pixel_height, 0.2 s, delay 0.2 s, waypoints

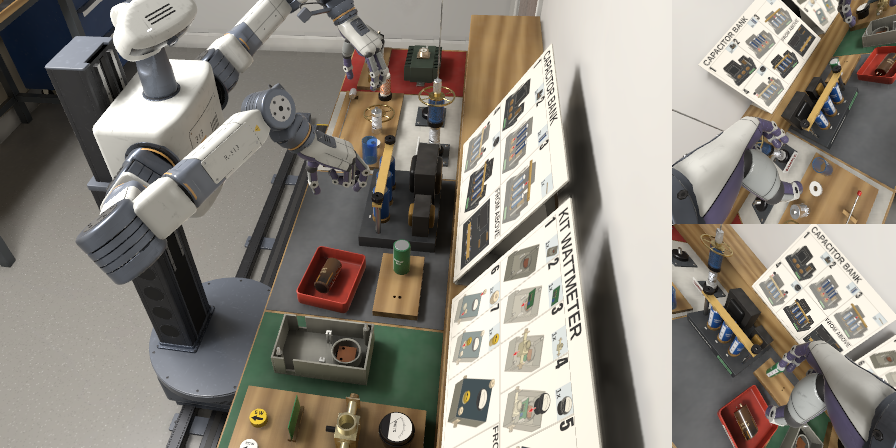R -49 754 886, 0 100 0, 99 0 14, 60, tips 15 9 125, 24 84 126, 6 84 126, -10 40 66, -21 40 59. L 14 746 1256, 0 100 0, -76 0 66, 60, tips 15 -9 124, 24 -84 125, 6 -84 125, -10 -41 66, -21 -39 60. Base. Camera 986, -5 69 72, 100 7 0

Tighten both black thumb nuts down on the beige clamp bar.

R330185239500479500501t500500500i499501500m500500500r500500500l500500500 L362078239500500500499t500500500i500500500r500500499l500500500 B500500500
